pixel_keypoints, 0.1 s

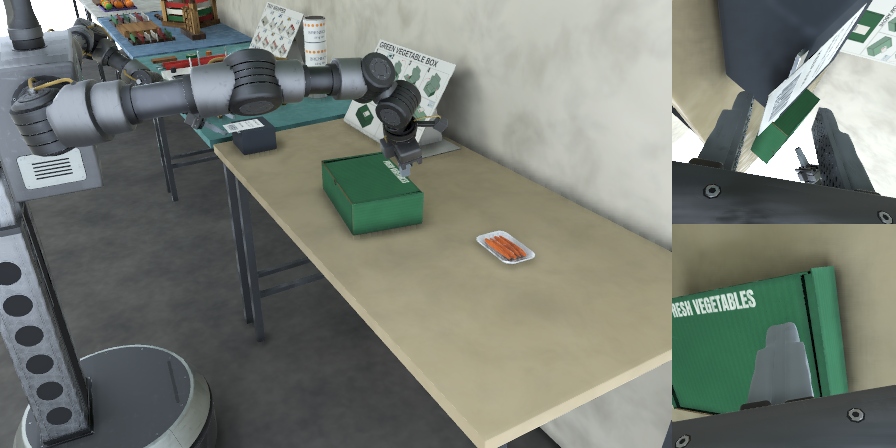R 157 -122 1331, 16 56 82, 31 76 -57, 0. L -340 -311 1818, 89 46 -2, 44 -87 -22, 45. Base. Camera 1517, -3 -87 -49

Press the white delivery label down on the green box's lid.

R564365500 L357324500392345502389355497 B500500500
